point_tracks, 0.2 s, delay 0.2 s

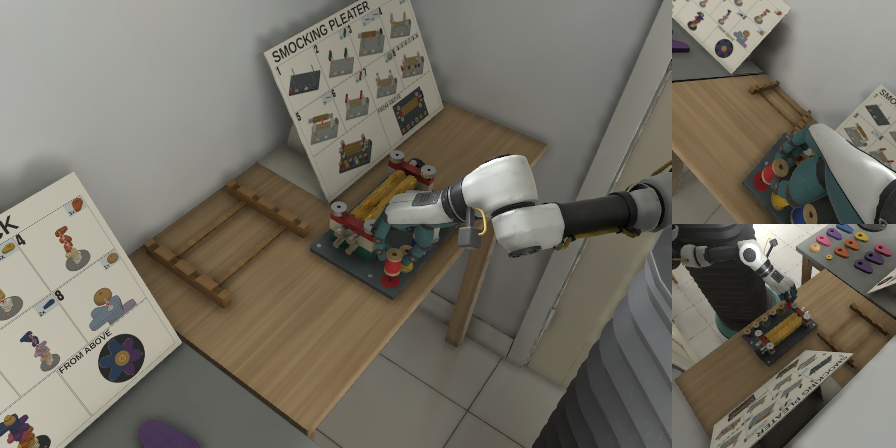R 95 48 958, -19 68 70, -91 -39 14, 18, tips 15 28 124, 24 63 126, 6 60 125, -10 43 56, -22 42 51. Base. Camera 789, 3 -70 -71
0: (415.0, 199.5, 0.873)
1: (405.1, 257.7, 0.955)
2: (383.0, 248.1, 0.960)
3: (0.015, 0.028, 0.124)
4: (0.024, 0.063, 0.126)
5: (0.006, 0.060, 0.125)
6: (-0.010, 0.043, 0.056)
7: (-0.022, 0.042, 0.051)
base: (0.000, 0.000, 0.000)

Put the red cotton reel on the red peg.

0: (413.7, 204.5, 0.880)
1: (399.9, 260.0, 0.963)
2: (386.3, 254.1, 0.967)
3: (0.017, 0.041, 0.120)
4: (0.022, 0.052, 0.123)
5: (0.006, 0.058, 0.124)
6: (-0.010, 0.044, 0.055)
7: (-0.021, 0.042, 0.051)
